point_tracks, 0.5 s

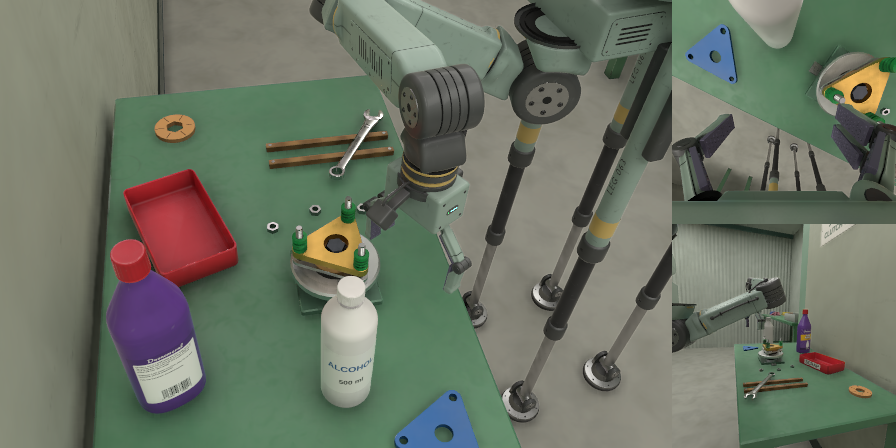R 101 44 848, -2 69 72, -65 -56 51, 117. Base. Camera 816, 2 -68 -73
0: (424.5, 189.4, 0.761)
1: (452.3, 288.8, 0.813)
2: (377.1, 226.9, 0.883)
base: (0.000, 0.000, 0.000)

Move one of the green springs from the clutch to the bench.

0: (367.8, 166.7, 0.805)
1: (397.9, 261.8, 0.858)
2: (330.4, 204.7, 0.928)
